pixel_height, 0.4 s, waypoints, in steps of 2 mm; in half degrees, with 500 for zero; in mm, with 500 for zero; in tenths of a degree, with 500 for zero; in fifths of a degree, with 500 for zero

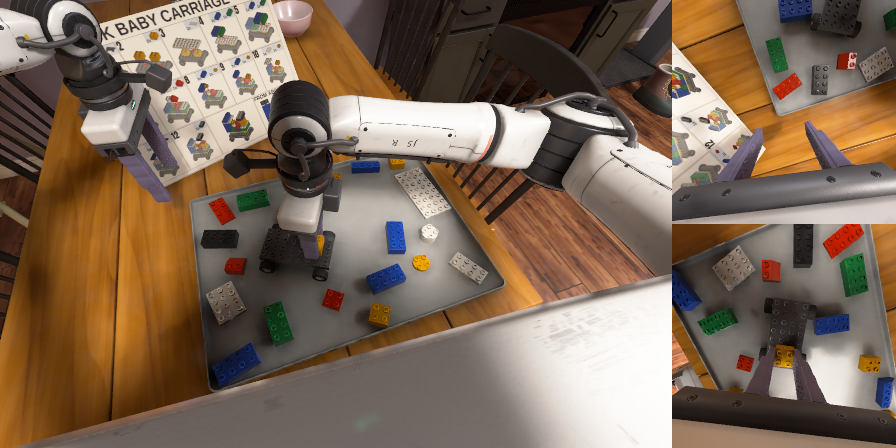R -39 468 266, 0 100 0, 16 0 99, 30. L -315 428 380, 0 100 0, 15 0 -99, 74. Base. Head -14 57. Camera 1290, 0 84 55, 100 0 0

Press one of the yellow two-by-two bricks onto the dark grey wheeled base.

R313243409500500500470 L164177431 B500500500
